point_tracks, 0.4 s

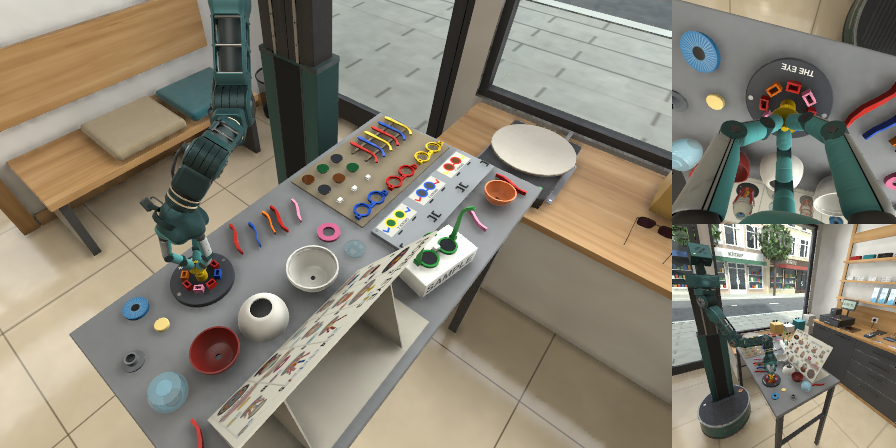R -299 79 840, -2 74 68, 85 -34 40, 6, tips 0 -11 152, 10 6 152, -11 6 152. Base. Camera 759, 1 -66 -75
0: (180.1, 218.1, 0.759)
1: (187.7, 262.7, 0.835)
2: (200.1, 257.9, 0.845)
3: (0.000, -0.011, 0.152)
4: (0.010, 0.006, 0.152)
5: (-0.011, 0.006, 0.152)
base: (0.000, 0.000, 0.000)

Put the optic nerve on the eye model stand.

0: (180.1, 218.4, 0.760)
1: (184.6, 264.2, 0.833)
2: (203.2, 257.0, 0.849)
3: (0.000, -0.018, 0.152)
4: (0.017, 0.009, 0.152)
5: (-0.016, 0.010, 0.152)
